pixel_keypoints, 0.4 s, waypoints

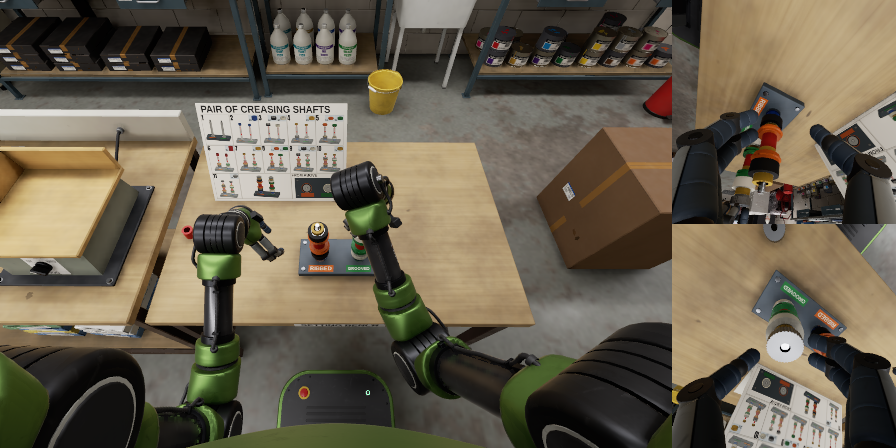R 73 -7 750, -8 44 89, -76 56 -34, 52, tips 0 -35 145, 12 34 146, -12 34 146. L -169 44 778, 33 36 87, -43 -77 48, 57, tips 0 38 146, 12 -36 147, -12 -36 147. Base. Head 0 58. Camera 857, 0 -52 -85

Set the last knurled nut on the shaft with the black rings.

R608470442592484459570511454t500500500i500500500m500500500 L462530453477534463487577454t500500500i500500500m500500500 B500500500
